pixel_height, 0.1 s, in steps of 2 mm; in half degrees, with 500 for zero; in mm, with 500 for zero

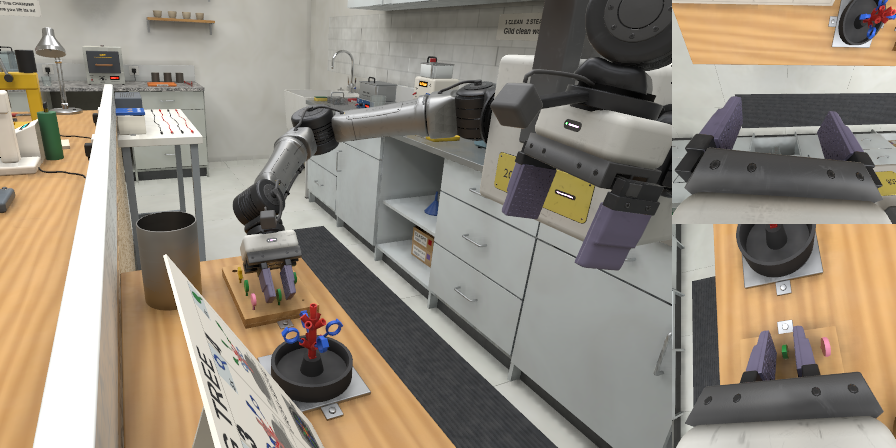R -81 409 704, 29 68 -67, -92 0 -40, 24. L 203 147 384, -17 99 0, -24 -4 97, 94. Camera 1306, 1 37 93, 100 -4 0

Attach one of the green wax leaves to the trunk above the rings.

R279291448500500500482 L558225580
